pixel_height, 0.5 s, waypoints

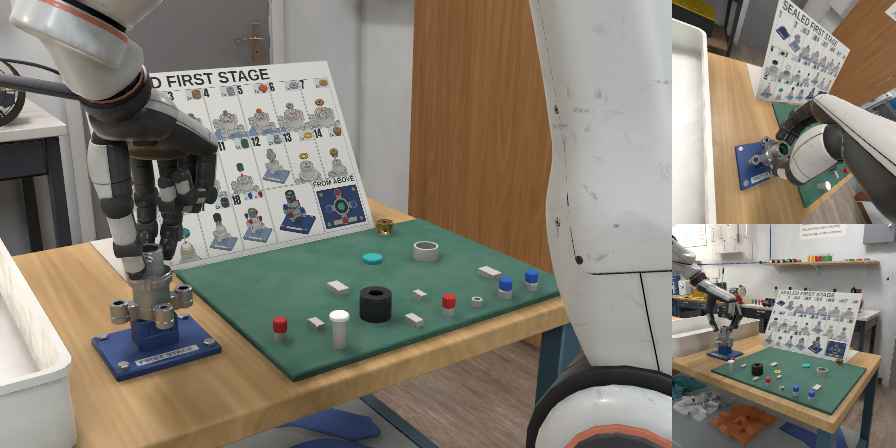R -207 284 746, 1 100 0, 15 0 99, 37, tips 21 37 177, 34 95 178, 9 95 178, -14 57 88, -31 56 81. Base. Camera 406, 0 32 95, 100 0 0

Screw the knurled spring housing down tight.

R146249123501449502487t500508500i500493500m500498500r499500505l500500504 B500500500
